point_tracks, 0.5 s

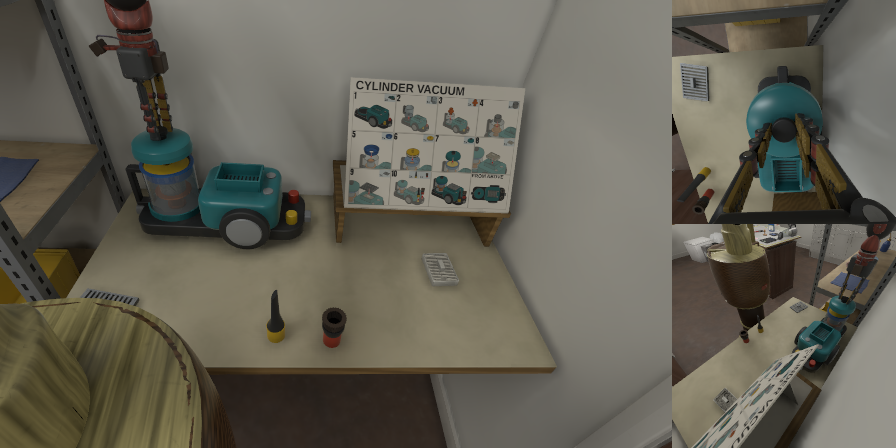R -409 -222 862, -8 77 64, -2 -64 77, 35. Camera 703, 8 -75 -65
0: (143.7, 72.6, 0.786)
1: (152.4, 131.5, 0.841)
2: (160.7, 120.8, 0.884)

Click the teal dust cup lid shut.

0: (144.7, 75.1, 0.788)
1: (155.9, 130.2, 0.857)
2: (159.1, 126.1, 0.873)
